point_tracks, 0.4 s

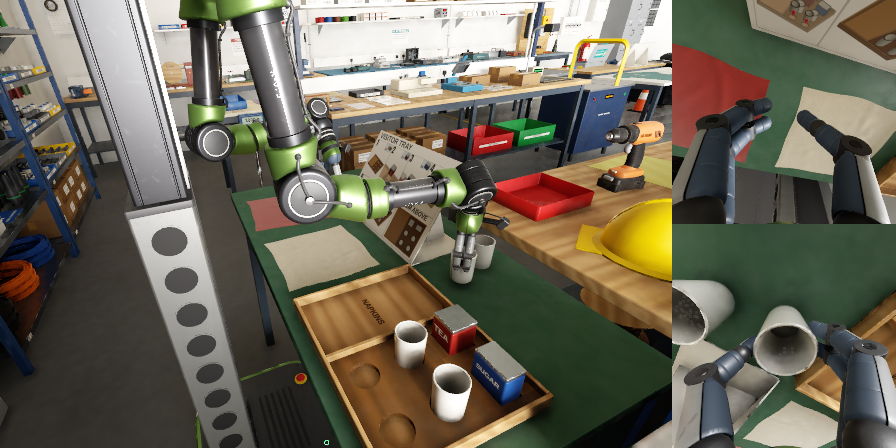R 314 84 887, 4 88 47, -40 45 -80, 49, tips 0 -33 144, 12 33 146, -12 33 146. L -16 -122 1179, 5 88 48, 55 37 -74, 27, tips 0 23 146, 12 -21 147, -12 -21 147. Base. Camera 579, -4 -88 -47
0: (468.6, 213.7, 0.831)
1: (463.8, 250.1, 0.915)
2: (460.6, 264.7, 0.860)
3: (0.000, -0.033, 0.144)
4: (0.012, 0.033, 0.146)
5: (-0.012, 0.033, 0.146)
10: (328.2, 150.0, 1.121)
11: (334.2, 187.9, 1.161)
12: (326.3, 183.6, 1.196)
13: (0.000, 0.023, 0.146)
14: (0.012, -0.021, 0.147)
15: (-0.012, -0.021, 0.147)
base: (0.000, 0.000, 0.000)

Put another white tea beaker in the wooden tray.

0: (462.7, 204.5, 0.761)
1: (456.8, 246.0, 0.841)
2: (453.0, 258.2, 0.798)
3: (0.000, -0.009, 0.137)
4: (0.012, 0.012, 0.141)
5: (-0.012, 0.011, 0.141)
10: (328.0, 150.0, 1.121)
11: (334.1, 187.9, 1.161)
12: (326.2, 183.6, 1.196)
14: (0.012, -0.022, 0.147)
15: (-0.012, -0.022, 0.147)
